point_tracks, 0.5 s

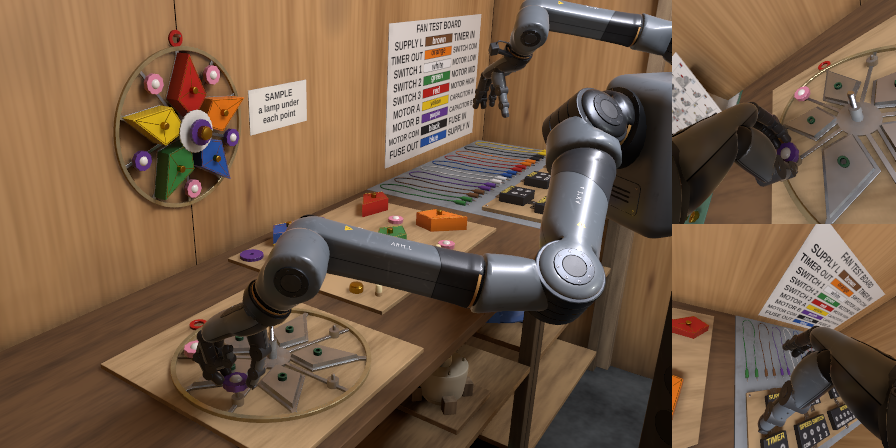R 383 -285 1572, 0 93 36, -30 -34 89, 96, tips 17 -13 122, 29 106 123, 6 107 125, -18 107 121. L -141 215 913, 0 93 36, 94 12 -32, 29, tips 17 -24 124, 26 -69 125, 6 -70 124, -13 -42 57. Base. Camera 586, 0 -93 -36
0: (495.7, 56.5, 1.528)
1: (504.0, 111.3, 1.520)
2: (479.3, 102.6, 1.623)
3: (0.017, -0.013, 0.122)
4: (0.029, 0.106, 0.123)
5: (0.006, 0.107, 0.125)
6: (-0.018, 0.107, 0.121)
10: (231.1, 298.8, 0.870)
11: (251.3, 377.5, 0.905)
12: (220.6, 370.6, 0.921)
13: (0.017, -0.024, 0.124)
14: (0.026, -0.069, 0.125)
15: (0.006, -0.070, 0.124)
16: (-0.013, -0.042, 0.057)
base: (0.000, 0.000, 0.000)

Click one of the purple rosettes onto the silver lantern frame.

0: (495.7, 56.5, 1.529)
1: (504.0, 111.3, 1.520)
2: (479.3, 102.6, 1.623)
10: (232.3, 309.3, 0.874)
11: (247.6, 386.1, 0.911)
12: (226.4, 381.3, 0.922)
13: (0.018, -0.034, 0.122)
14: (0.026, -0.064, 0.124)
15: (0.006, -0.065, 0.123)
16: (-0.013, -0.041, 0.057)
